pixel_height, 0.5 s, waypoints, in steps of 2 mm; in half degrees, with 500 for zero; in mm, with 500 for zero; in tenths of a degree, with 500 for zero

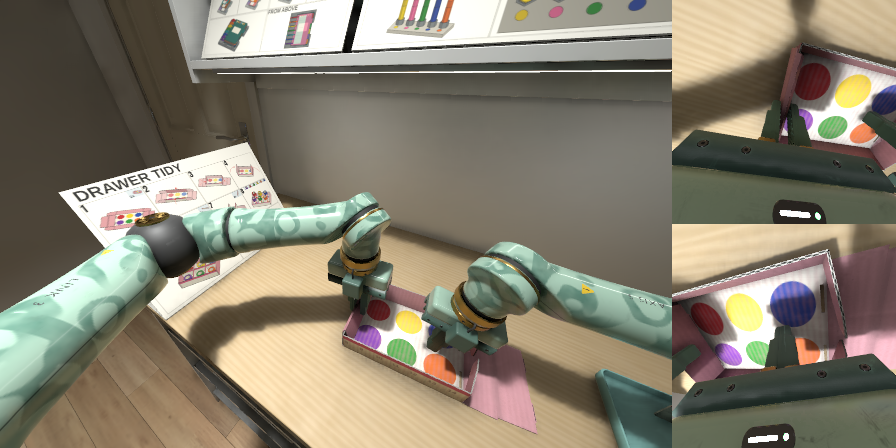R 187 423 230, -19 98 11, 88 22 -42, 0. L 48 399 295, 4 100 0, 90 -4 -44, 11. Base. Camera 1237, 0 55 83, 100 0 0

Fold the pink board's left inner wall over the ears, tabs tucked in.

R433344404499500500501 L358307416500500502503 B500500500
